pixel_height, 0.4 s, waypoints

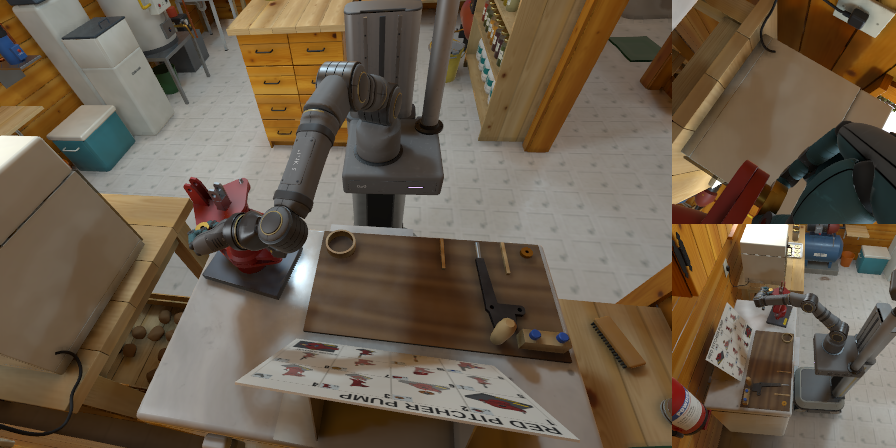R -308 473 389, -56 34 75, -80 0 -60, 10, tips 13 22 104, 13 54 105, 6 37 53. Base. Camera 722, -7 78 63, 100 9 0

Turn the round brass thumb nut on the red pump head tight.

R202229249500511501490t504531486i506468484m500500500 B500500500
